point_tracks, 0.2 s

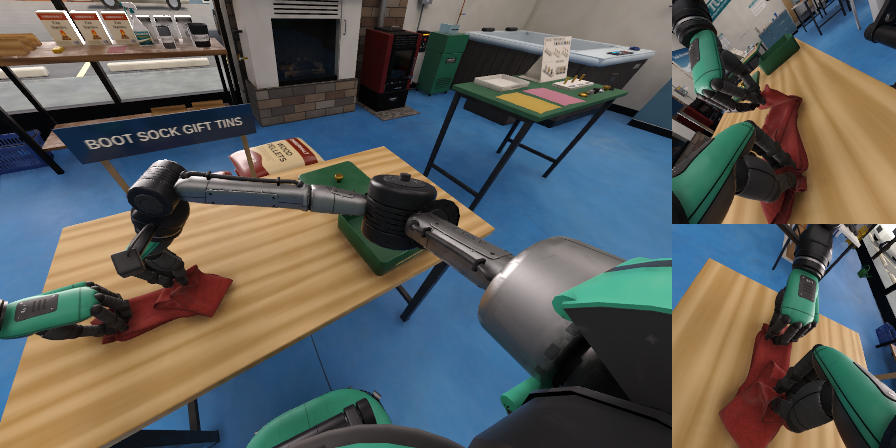R -313 111 436, 12 66 74, -98 19 -1, 0, tips 15 35 123, 22 48 125, 3 45 125, -12 47 122, -27 49 109. L -420 196 431, 11 59 80, -81 52 -27, 1, tips 14 -36 125, 22 -51 126, 4 -52 126, -13 -47 122, -27 -49 109. Base. Camera 487, 5 -68 -73
0: (124.2, 243.2, 0.348)
1: (179.6, 278.8, 0.437)
2: (169.4, 280.8, 0.436)
3: (0.015, 0.035, 0.123)
4: (0.022, 0.048, 0.125)
5: (0.003, 0.045, 0.125)
6: (-0.012, 0.047, 0.122)
7: (-0.027, 0.049, 0.109)
10: (45.5, 306.8, 0.335)
11: (111.0, 328.2, 0.428)
12: (122.6, 321.2, 0.434)
13: (0.014, -0.036, 0.125)
14: (0.022, -0.051, 0.126)
15: (0.004, -0.052, 0.126)
16: (-0.013, -0.047, 0.122)
17: (-0.027, -0.049, 0.109)
base: (0.000, 0.000, 0.000)

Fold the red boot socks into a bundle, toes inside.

0: (113.0, 256.6, 0.360)
1: (171.5, 286.9, 0.451)
2: (161.7, 289.6, 0.450)
3: (0.019, 0.066, 0.109)
4: (0.018, 0.030, 0.115)
5: (0.005, 0.037, 0.120)
6: (-0.012, 0.048, 0.122)
7: (-0.028, 0.049, 0.110)
10: (47.4, 307.8, 0.337)
11: (112.4, 328.8, 0.431)
12: (123.5, 322.1, 0.436)
13: (0.020, -0.074, 0.106)
14: (0.019, -0.031, 0.116)
15: (0.005, -0.041, 0.120)
16: (-0.013, -0.048, 0.122)
